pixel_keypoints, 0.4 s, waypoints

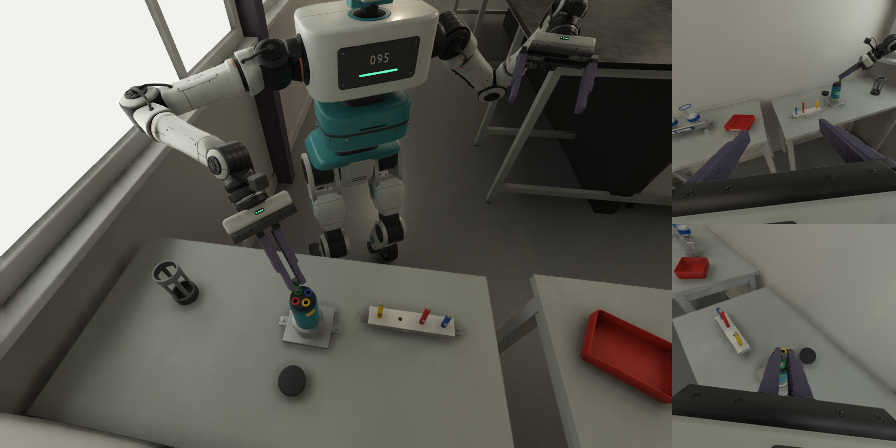R -81 112 590, 45 88 14, -81 47 -35, 12. L 481 -282 688, -33 92 -19, -93 -28 25, 128. Base. Camera 1487, -4 -63 -78

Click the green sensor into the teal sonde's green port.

R429502497462579494453587501 L718251498673306499744324499 B500500500
